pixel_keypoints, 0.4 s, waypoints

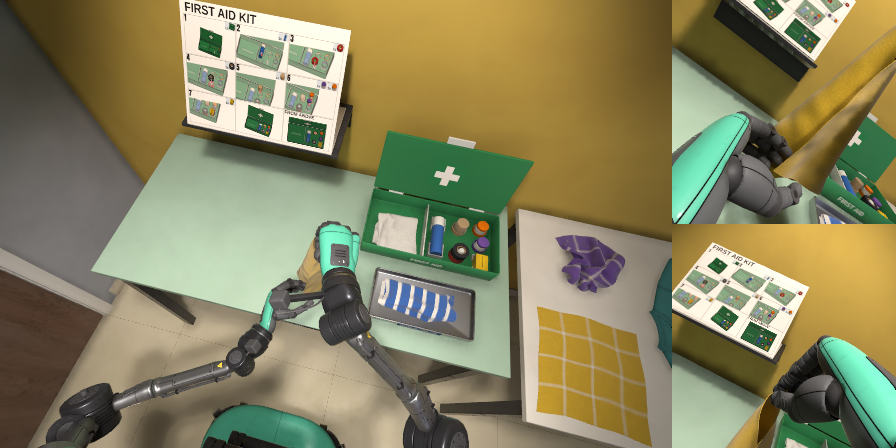R -33 27 689, -25 -10 96, 16 -99 -6, 0, tips 16 42 124, 17 52 126, 4 46 125, -13 47 122, -28 49 109. L -79 186 881, 90 -20 39, 33 89 -31, 30, tips 15 -24 125, 21 -69 125, 4 -69 126, -13 -70 122, -28 -72 109. Base. Camera 1019, 5 -48 -87

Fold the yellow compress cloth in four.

R496533500482525500484511500t502526488i502483493m500494496r500500500l500501500 L425624500471612503467594497t500492500i500509500m500511500r500509500l500509500 B500500500
